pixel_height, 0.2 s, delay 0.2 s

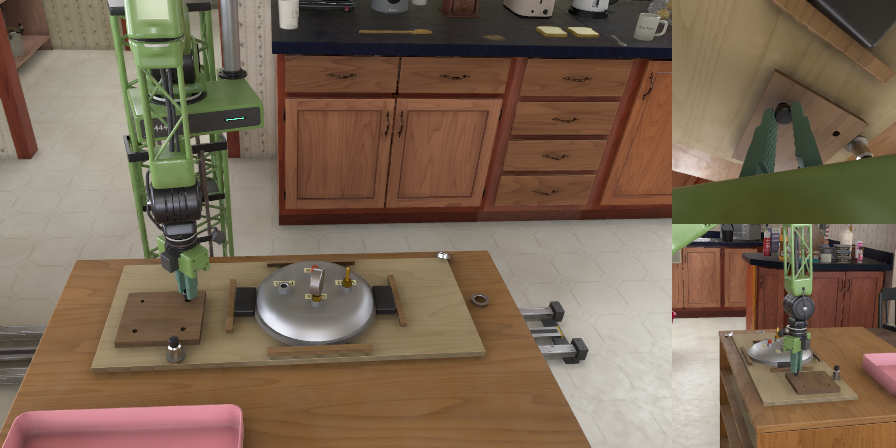R -284 844 966, 0 100 0, 76 0 -65, 19. Base. Camera 889, 2 55 83, 100 -4 0

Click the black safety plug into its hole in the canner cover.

R216276095501531500481 B500500500
